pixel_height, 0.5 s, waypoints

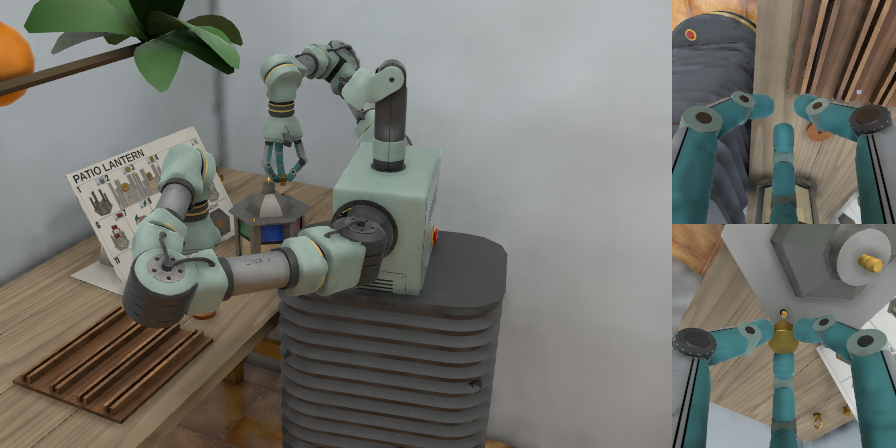R -119 636 1610, 0 100 0, -96 0 28, 19, tips 0 -18 145, 15 8 145, -15 9 145. L -250 695 1184, 0 100 0, -97 0 -22, 19, tips 0 18 146, 15 -9 146, -14 -9 147. Base. Camera 854, 1 43 90, 100 -1 0

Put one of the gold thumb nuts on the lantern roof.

R282181201500500500485t500512494i485491491m516491491 L197287159500500500501t500500500i500500500m500500500 B500500500
